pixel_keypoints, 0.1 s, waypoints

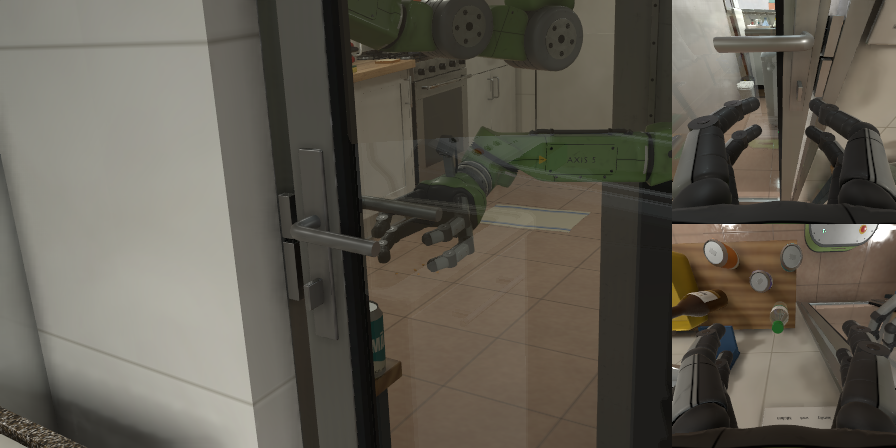R -74 -96 1100, 8 95 30, 80 12 -59, 126, tips 18 -74 147, 18 74 147, -18 74 147, -18 -74 147. L 88 27 953, -56 49 -67, -80 -11 59, 55, tips 18 35 147, 18 -35 147, -18 -35 147, -18 35 147. Camera 1346, -8 -95 -30

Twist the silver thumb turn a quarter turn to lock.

R439270500 L607484509535537507589551505t500500500i500500500m500500500r500500500
